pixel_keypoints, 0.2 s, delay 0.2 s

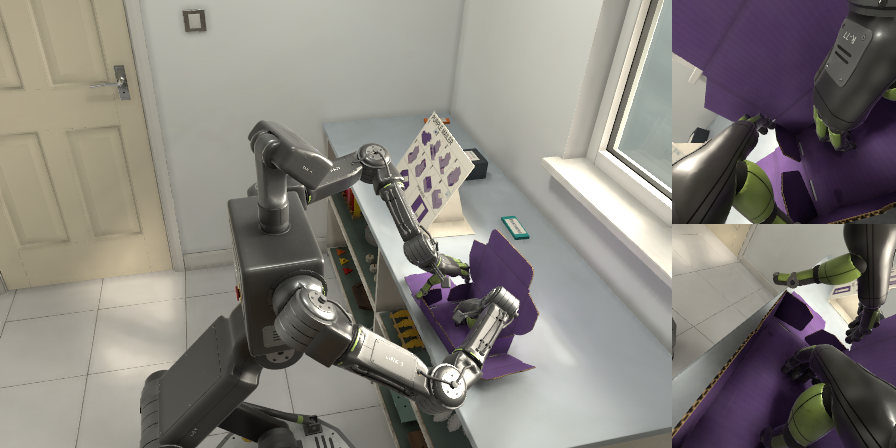R 352 293 1576, 5 81 58, -31 -54 78, 72, tips 15 4 124, 22 91 125, 4 91 125, -13 92 122, -27 92 108. L 293 183 1632, -7 71 70, -89 27 -36, 96, tips 15 33 109, 21 -127 110, 4 -128 110, -13 -129 106, -30 -123 85. Base. Camera 1905, 1 -83 -56

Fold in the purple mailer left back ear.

R633616502637681504622650500t500500500i499500500m500500500r500500500l500502499 L612559507585612506620593506t500501499i500499500m500500500r500500500l501500500 B500500500
